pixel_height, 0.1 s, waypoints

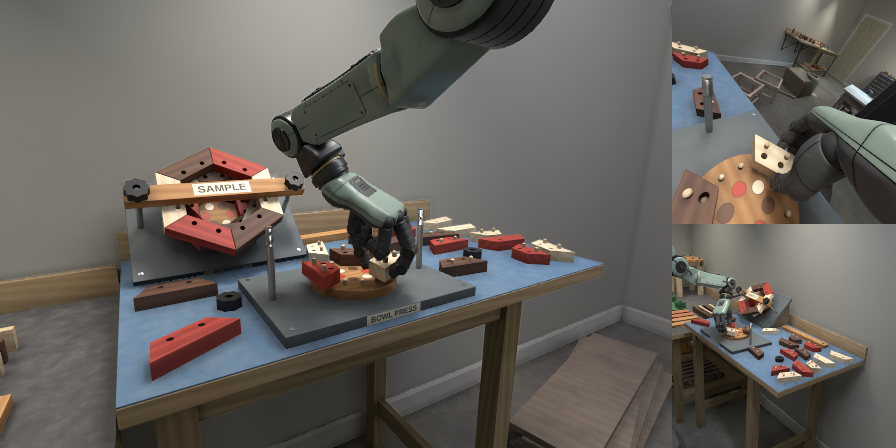R 76 206 620, 10 98 16, 86 0 -51, 36, tips 18 29 148, 31 84 150, 8 84 150, -14 52 67. Base. Camera 281, 0 22 98, 100 1 0

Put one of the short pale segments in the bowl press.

R380263072500501500486t504539486i498479494m499480492r500499500 B500500499
